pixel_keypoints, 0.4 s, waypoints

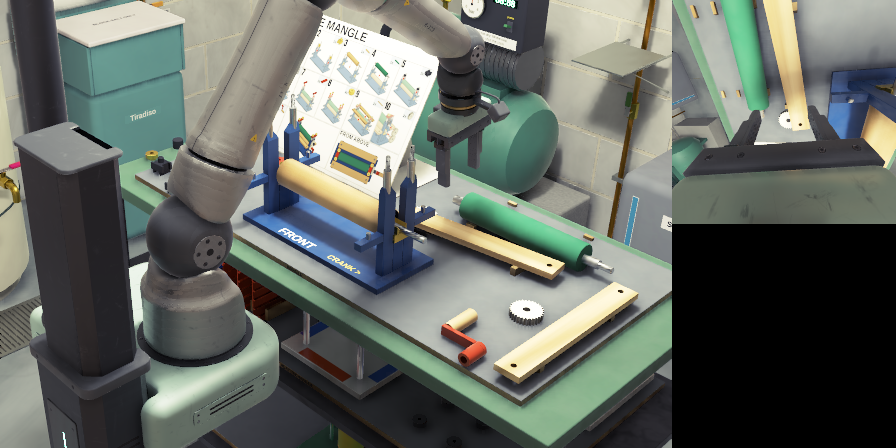R 210 -92 1699, 6 82 56, -71 43 -55, 67. Base. Camera 904, 2 -87 -50

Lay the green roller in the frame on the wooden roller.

R673366514686438514655472515 B500500500
